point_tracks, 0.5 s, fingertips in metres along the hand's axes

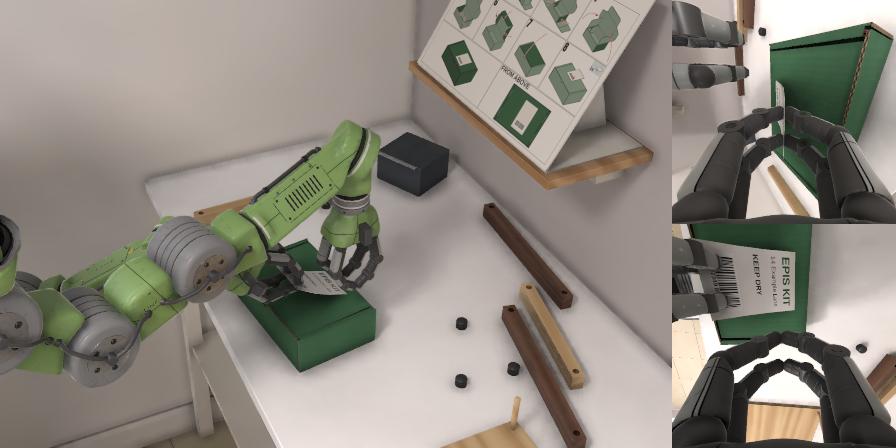R 24 90 1528, 0 81 59, 85 -31 43, 0, tips 18 -9 143, 18 4 144, -18 6 143, -18 -7 143. L -80 93 1560, 68 23 70, -51 83 22, 0, tips 18 5 146, 18 -6 145, -18 -6 146, -18 5 145. Base. Camera 1125, 0 -81 -59
0: (349.8, 219.1, 1.457)
1: (344.0, 278.4, 1.523)
2: (353.9, 274.4, 1.532)
3 thumb: (0.018, -0.009, 0.143)
4 index: (0.018, 0.004, 0.144)
5 middle: (-0.018, 0.006, 0.143)
6 ring: (-0.018, -0.007, 0.143)
10: (236.2, 262.8, 1.476)
11: (285.6, 281.5, 1.562)
12: (291.4, 272.1, 1.558)
13 thumb: (0.018, 0.005, 0.146)
14 index: (0.018, -0.006, 0.145)
15 middle: (-0.018, -0.006, 0.146)
16 ring: (-0.018, 0.005, 0.145)
base: (0.000, 0.000, 0.000)

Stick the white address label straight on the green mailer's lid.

0: (326.6, 218.5, 1.532)
1: (322.0, 275.0, 1.599)
2: (331.6, 271.3, 1.607)
3 thumb: (0.018, 0.019, 0.126)
4 index: (0.018, -0.032, 0.114)
5 middle: (-0.018, -0.031, 0.114)
6 ring: (-0.018, 0.030, 0.115)
10: (235.2, 270.1, 1.484)
11: (282.4, 291.1, 1.571)
12: (288.5, 281.8, 1.567)
13 thumb: (0.018, -0.004, 0.141)
14 index: (0.018, 0.011, 0.136)
15 middle: (-0.018, 0.015, 0.134)
16 ring: (-0.018, -0.010, 0.137)
